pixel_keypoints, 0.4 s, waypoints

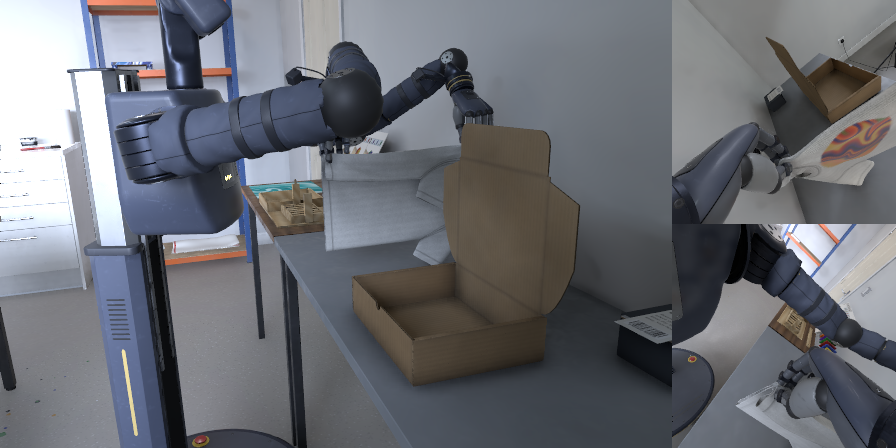R -16 -148 1146, 3 97 25, -27 -23 94, 0, tips 16 42 123, 21 56 125, 5 56 125, -12 50 122, -28 52 109. L 309 -182 1233, 3 97 25, -27 -23 93, 0, tips 16 -47 121, 21 -59 125, 4 -55 124, -12 -52 122, -28 -54 109. Base. Camera 433, -4 -97 -25

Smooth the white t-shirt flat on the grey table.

R487323523t505538476i498476488m500487494r500500500l500500500 L625313520621388520626389520t505467478i499524489m500509495r500500500l500500500 B500500500
